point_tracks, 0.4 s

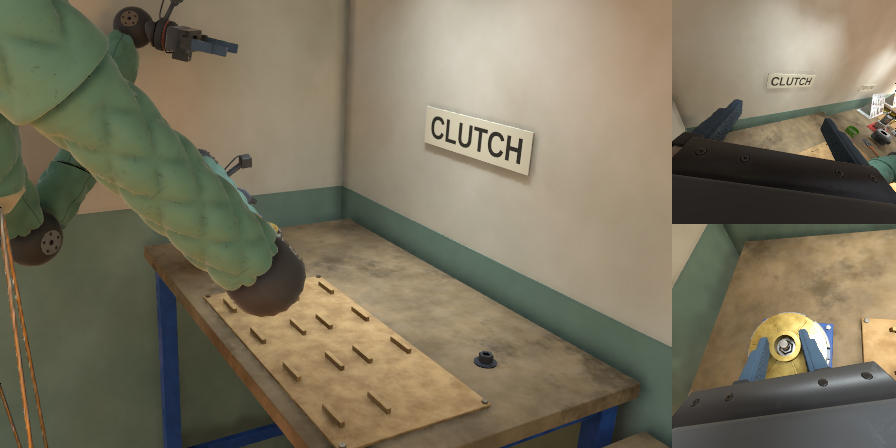R -185 -6 1579, 47 50 73, 73 23 -64, 41. L -238 -381 1516, 97 22 1, -6 29 -96, 110. Camera 1416, 4 -95 -31
0: (222.2, 192.1, 1.492)
1: (244.6, 217.1, 1.599)
2: (262.4, 223.3, 1.560)
10: (172.2, 35.8, 1.515)
11: (219.6, 49.8, 1.454)
12: (231.9, 46.9, 1.579)

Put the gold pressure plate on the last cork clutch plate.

0: (222.3, 197.2, 1.496)
1: (246.0, 222.2, 1.599)
2: (260.9, 227.5, 1.567)
